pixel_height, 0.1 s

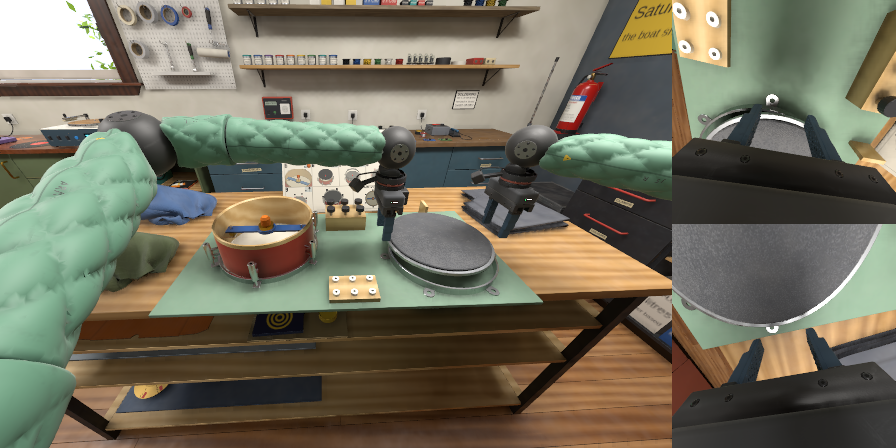R 427 334 511, 0 100 0, -4 0 100, 60. L 125 333 500, -1 100 0, -3 0 100, 60. Base. Head 1 32. Camera 422, 0 54 84, 100 0 0

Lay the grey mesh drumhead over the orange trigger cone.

R494225089 L382228088 B500500500 E501500
